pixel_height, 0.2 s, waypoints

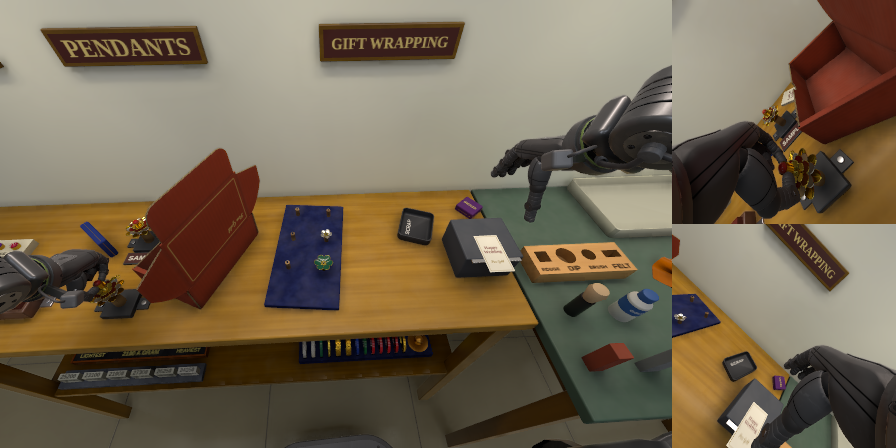R 275 307 332, 0 100 0, -9 0 100, 81, tips 13 -10 103, 18 89 104, 3 90 105, -11 90 102, -24 88 86. L -442 486 268, -14 99 0, 3 0 -100, 5, tips 15 -26 91, 15 -49 92, 5 -36 58, -8 -35 51, -18 -34 46. Base. Camera 565, 0 76 65, 100 0 0

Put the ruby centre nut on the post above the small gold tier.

R512191257 L099285077500500500495t500497499i501503498m500500500r500501501l500500500
